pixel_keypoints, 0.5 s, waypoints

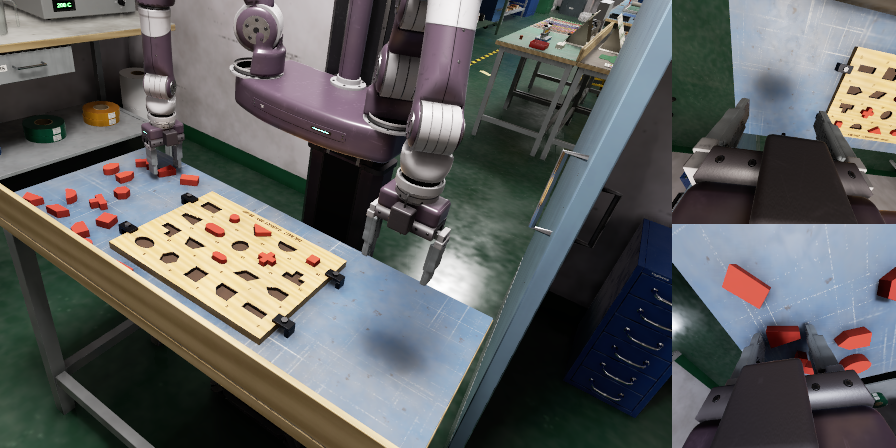R -465 -160 1289, -14 82 56, -69 32 -65, 60. L 97 57 747, -15 82 55, -83 -41 39, 94. Base. Camera 682, 15 -82 -55

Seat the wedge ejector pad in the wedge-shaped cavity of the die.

R327354504339411497321419510 L578456499530530500593576500 B500500500
